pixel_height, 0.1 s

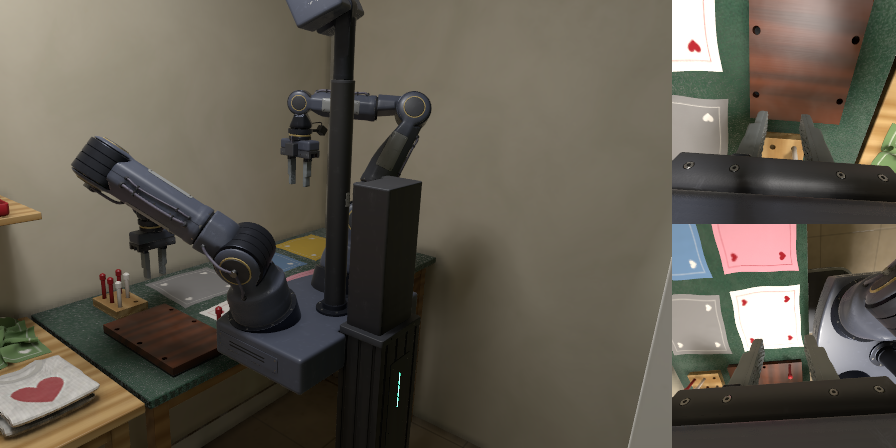R -97 277 1444, 0 100 0, 78 0 -63, 45. L -480 516 1298, 0 100 0, -63 0 -78, 36. Base. Camera 680, 1 27 96, 100 -4 0

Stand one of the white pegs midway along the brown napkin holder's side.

R298180403 L140267164500500501500 B500500500
